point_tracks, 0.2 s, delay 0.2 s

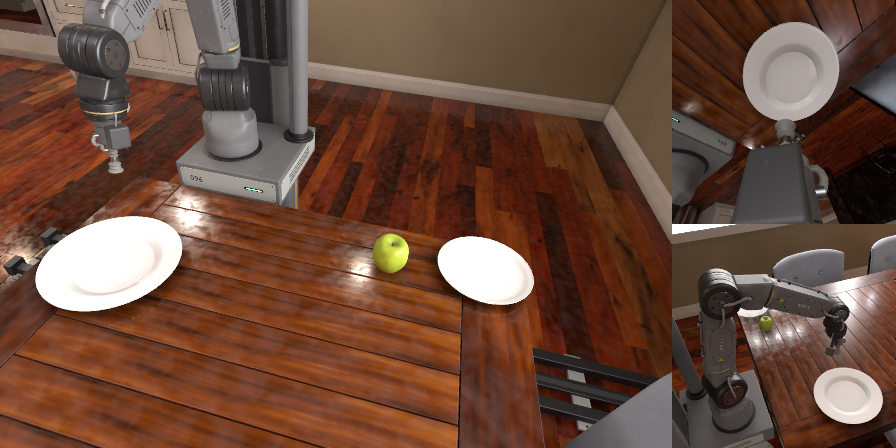R -390 -95 724, -11 85 51, -64 33 -69, 40. Base. Camera 637, 5 -76 -64
0: (103.0, 101.7, 0.662)
1: (131.7, 165.6, 0.745)
2: (97.4, 173.7, 0.703)
base: (0.000, 0.000, 0.000)

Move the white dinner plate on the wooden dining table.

0: (109.5, 146.7, 0.730)
1: (127.8, 208.1, 0.791)
2: (92.4, 210.5, 0.752)
